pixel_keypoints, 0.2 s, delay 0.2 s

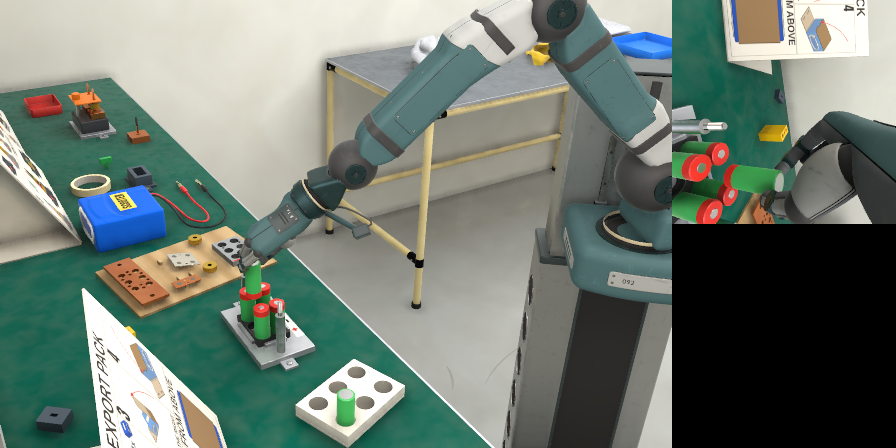R -134 64 1188, -42 50 76, -72 33 -62, 11, tips 15 28 124, 16 63 125, 6 44 63. Base. Camera 776, 1 -88 -48

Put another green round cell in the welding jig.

R442532514422581511412588517t501515496i502486496m500500500 B500500500
